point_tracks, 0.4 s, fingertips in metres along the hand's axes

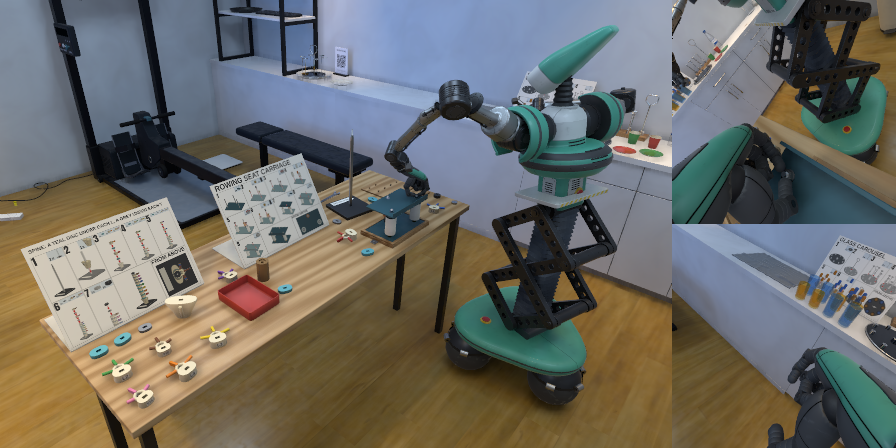R 877 -442 2359, -33 75 57, 36 -46 81, 34, tips 16 13 110, 15 80 110, 6 44 74, -10 40 66, -21 39 60. L 310 -104 1849, -1 87 50, -95 14 -27, 1, tips 18 -35 105, 18 -59 107, 7 -43 73, -10 -40 65, -22 -39 59. Base. Camera 940, 1 -87 -49
0: (525.5, 112.4, 2.290)
1: (511.7, 135.5, 2.337)
2: (512.4, 132.1, 2.381)
3 thumb: (0.016, 0.013, 0.110)
4 index: (0.015, 0.080, 0.110)
5 middle: (0.006, 0.044, 0.074)
6 ring: (-0.010, 0.040, 0.066)
7 little: (-0.021, 0.039, 0.060)
10: (417.9, 167.6, 1.789)
11: (412.4, 196.5, 1.846)
12: (417.3, 195.8, 1.852)
13 thumb: (0.018, -0.035, 0.105)
14 index: (0.018, -0.059, 0.107)
15 middle: (0.007, -0.043, 0.073)
16 ring: (-0.010, -0.040, 0.065)
17 little: (-0.022, -0.039, 0.059)
base: (0.000, 0.000, 0.000)

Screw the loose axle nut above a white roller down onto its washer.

0: (525.6, 112.4, 2.290)
1: (511.8, 135.5, 2.337)
2: (512.4, 132.1, 2.380)
5 middle: (0.006, 0.044, 0.075)
6 ring: (-0.010, 0.040, 0.065)
7 little: (-0.021, 0.039, 0.059)
10: (417.7, 168.0, 1.789)
11: (412.3, 197.6, 1.841)
12: (416.9, 195.7, 1.856)
13 thumb: (0.018, -0.031, 0.107)
14 index: (0.018, -0.063, 0.107)
16 ring: (-0.010, -0.040, 0.066)
17 little: (-0.022, -0.039, 0.060)
